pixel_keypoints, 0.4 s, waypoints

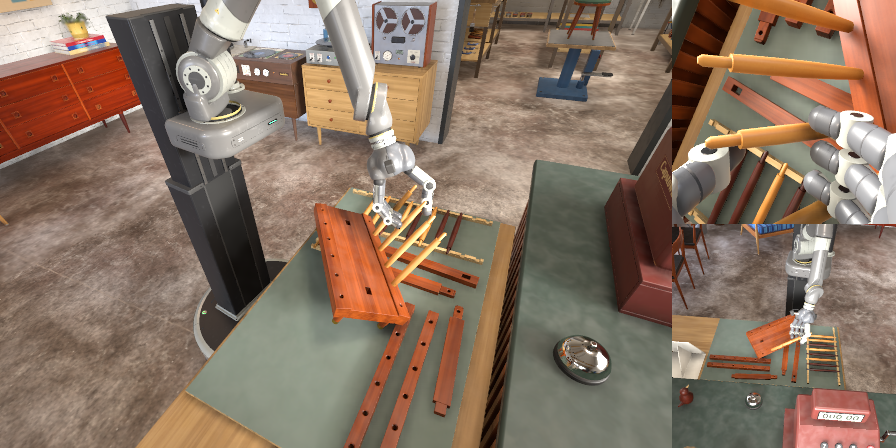R 177 -27 853, 36 90 25, -91 29 29, 53, tips 0 -44 176, 30 28 177, 0 32 178, -30 29 178. Base. Camera 1500, -5 -77 -64

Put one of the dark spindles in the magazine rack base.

R565415506590477518569485516t500511499i500492499m500491498r500491499 B500500500
